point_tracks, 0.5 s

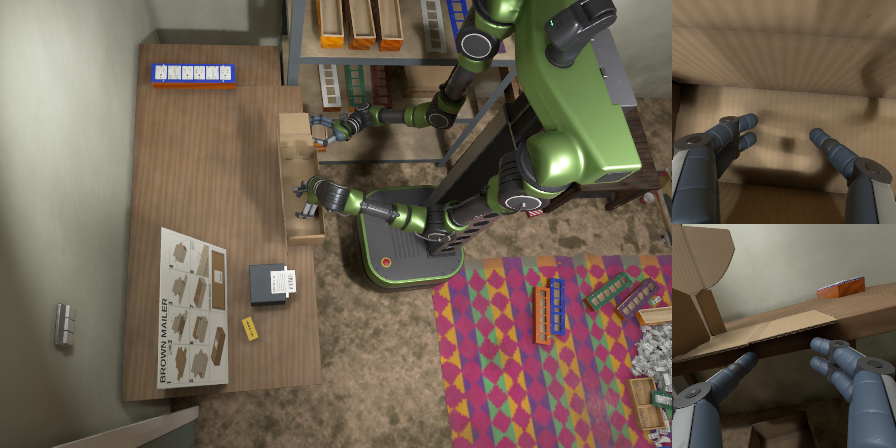R -93 -347 1795, -98 7 -20, -15 -88 44, 57, tips 0 -38 145, 12 37 146, -12 37 147. L -122 -69 1648, -49 36 79, -10 -93 35, 57, tips 0 37 146, 12 -36 146, -12 -38 147. Base. Camera 2367, 13 -31 -94
0: (341.3, 129.4, 1.820)
1: (311.4, 138.6, 1.778)
2: (308.6, 122.1, 1.812)
3: (0.000, -0.038, 0.145)
4: (0.012, 0.037, 0.146)
5: (-0.012, 0.037, 0.147)
10: (315.6, 188.6, 1.553)
11: (298.6, 192.8, 1.662)
12: (300.3, 213.4, 1.635)
13: (0.000, 0.037, 0.146)
14: (0.012, -0.036, 0.146)
15: (-0.012, -0.038, 0.147)
base: (0.000, 0.000, 0.000)

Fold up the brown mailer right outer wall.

0: (335.5, 115.9, 1.756)
1: (309.2, 132.9, 1.710)
2: (301.0, 117.7, 1.746)
3: (0.000, -0.038, 0.146)
5: (-0.012, 0.036, 0.146)
10: (315.2, 189.9, 1.563)
11: (298.5, 193.9, 1.673)
12: (300.3, 215.1, 1.644)
13: (0.000, 0.042, 0.146)
14: (0.012, -0.037, 0.146)
15: (-0.012, -0.033, 0.147)
base: (0.000, 0.000, -0.001)
